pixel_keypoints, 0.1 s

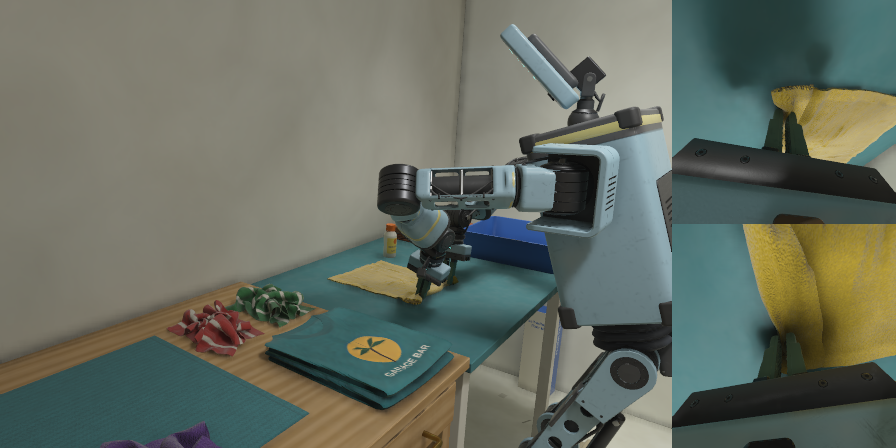R 355 179 1662, -13 99 9, -78 -16 61, 9. L 251 203 1530, -12 83 55, -75 -44 49, 6. Base. Camera 1381, 2 -97 -24

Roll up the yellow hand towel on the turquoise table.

R616527499612582501607580498 L593553501582599498586603501 B500500500
